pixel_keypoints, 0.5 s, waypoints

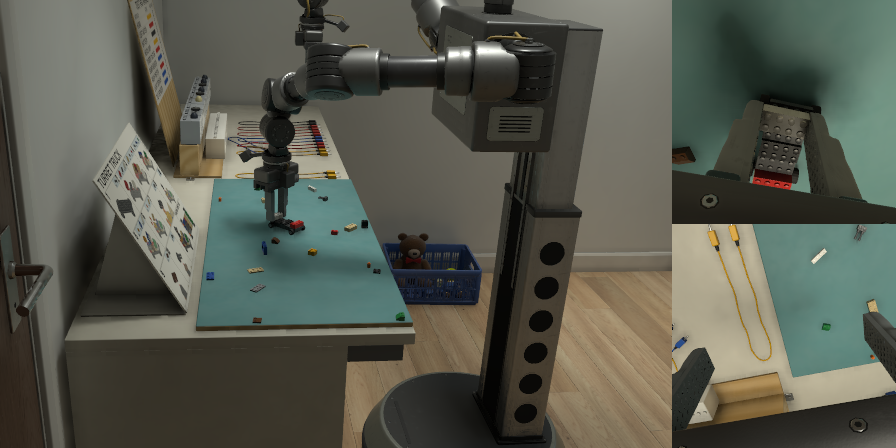R -69 -408 1983, -4 93 36, 12 37 -92, 110. L -145 -25 1760, -4 93 36, 61 -26 75, 31. Base. Camera 668, 4 -93 -36

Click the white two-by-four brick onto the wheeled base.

R475208500 L440414501443483495437486508 B500500500
